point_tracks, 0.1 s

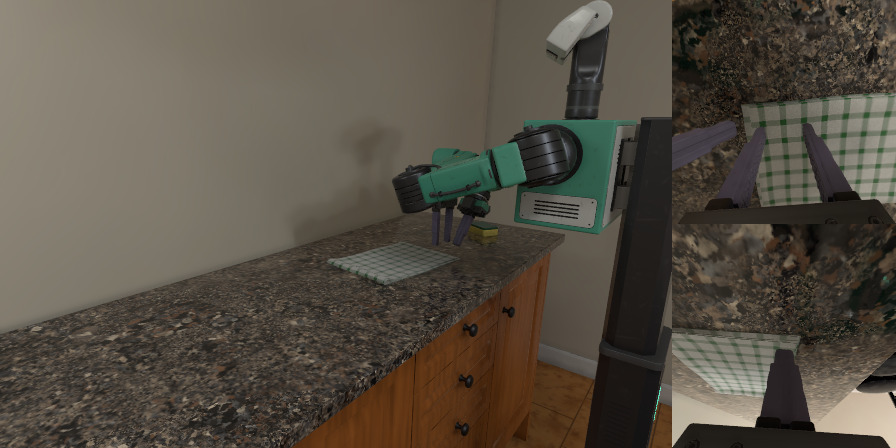R 370 53 1279, -45 88 -16, 63 18 -76, 0. L 308 44 1227, 0 97 24, -76 15 -63, 45. Camera 405, 0 -97 -24
0: (472.6, 205.9, 1.297)
1: (454.2, 239.8, 1.286)
2: (459.7, 241.3, 1.271)
10: (443.2, 197.6, 1.199)
11: (433.8, 240.2, 1.207)
12: (447.4, 236.3, 1.248)

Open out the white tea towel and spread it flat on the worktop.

0: (470.6, 208.8, 1.298)
1: (452.1, 242.8, 1.287)
2: (457.7, 244.2, 1.271)
10: (444.0, 202.7, 1.206)
11: (434.6, 245.1, 1.214)
12: (448.2, 241.1, 1.254)
